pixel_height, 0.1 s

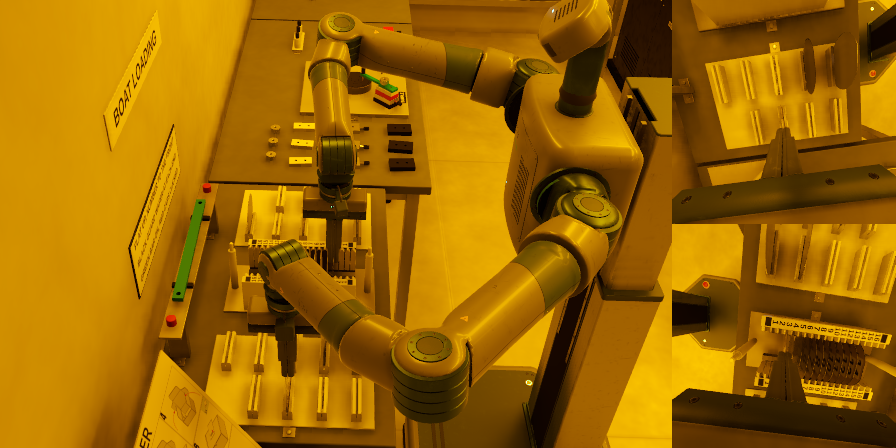R 15 1086 1221, 0 100 0, -100 0 2, 0. L -68 1092 913, 0 100 0, 100 0 -2, 0. Base. Camera 1191, 1 63 77, 100 -2 0

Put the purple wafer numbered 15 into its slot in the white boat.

R333254104500500500500 L287367100499500500500 B500500500
